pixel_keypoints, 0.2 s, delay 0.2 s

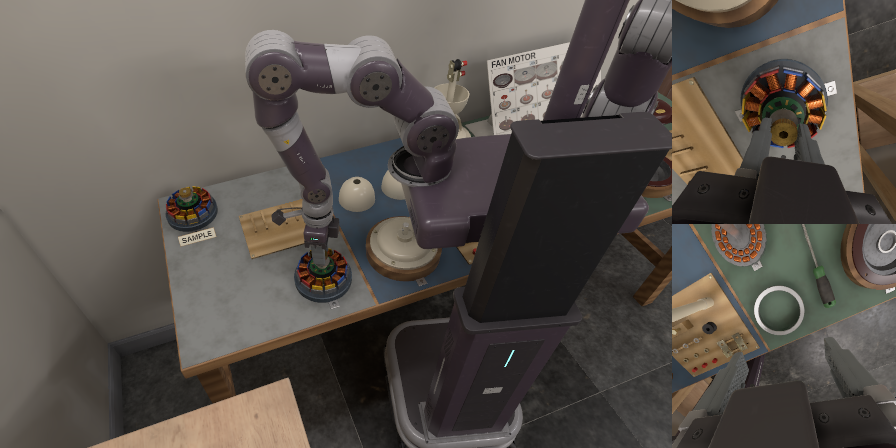R 682 -220 1162, 3 68 73, 100 -8 3, 94. L -37 71 1115, 3 68 73, -15 73 -67, 31. Base. Camera 967, -3 -68 -73

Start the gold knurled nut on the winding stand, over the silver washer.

R788306500 L482493503483554505486534500 B500500500
